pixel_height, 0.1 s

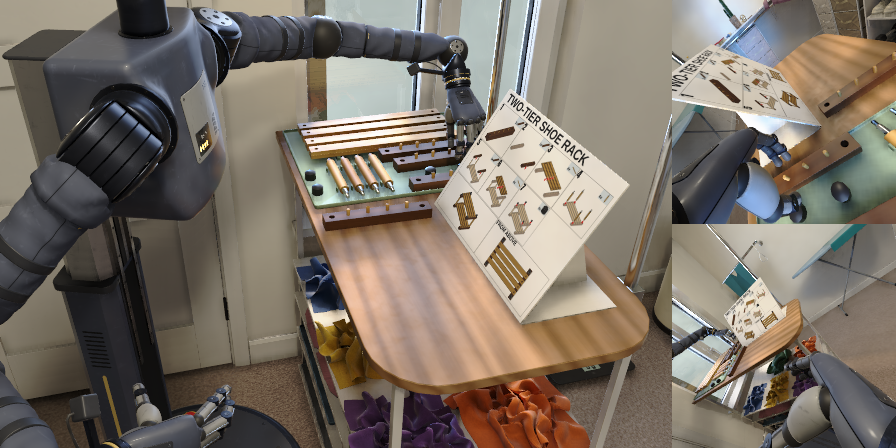R -216 700 652, -8 24 97, 99 14 5, 96, tips 15 -12 123, 21 106 124, 4 106 125, -13 107 122, -28 104 102. L 276 716 1424, -1 100 -1, -27 0 96, 42, tips 15 -18 124, 24 -75 125, 6 -76 125, -10 -40 66, -22 -39 59. Base. Camera 806, 0 55 84, 100 1 0

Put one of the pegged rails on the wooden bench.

R181393105500500500500 L457157069500502499501t500499500i500500500m500501500r499500499l501500500
